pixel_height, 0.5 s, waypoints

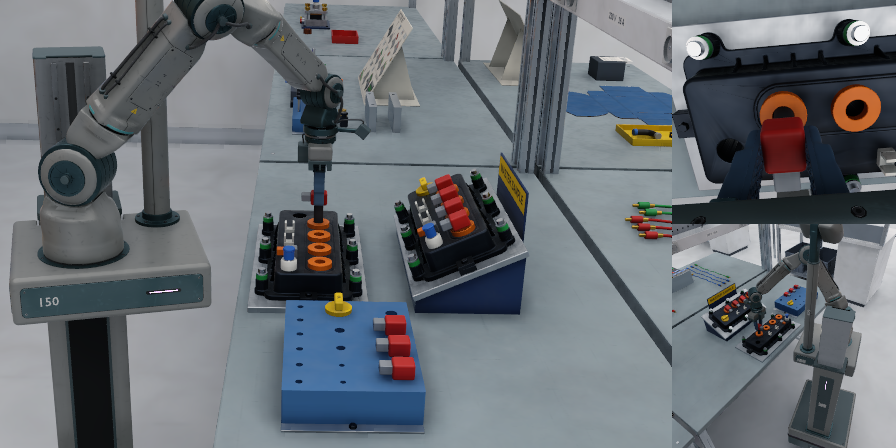R -15 652 1853, 0 100 0, 3 0 -100, 29. Base. Camera 780, 1 36 93, 100 -3 0

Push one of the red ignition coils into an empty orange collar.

R317209098500500500488 B500500500
